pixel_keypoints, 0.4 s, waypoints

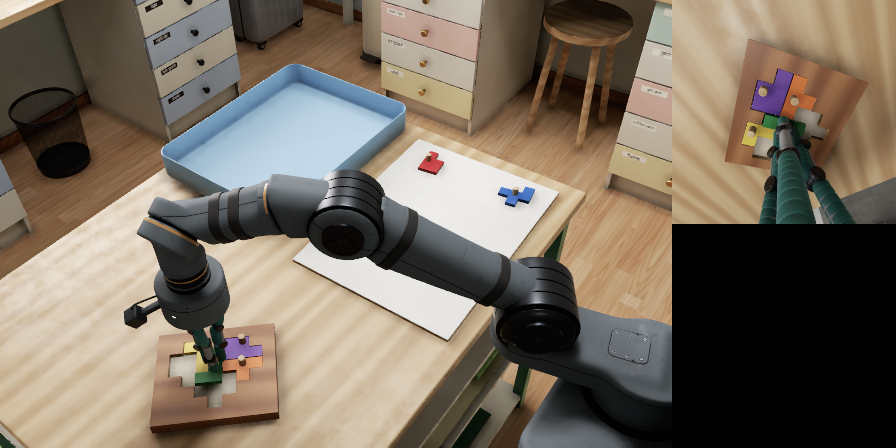R -198 217 1117, 6 72 70, 92 24 -32, 10. Camera 957, -5 -73 -68

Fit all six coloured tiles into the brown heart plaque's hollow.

R363632504372697503384704505
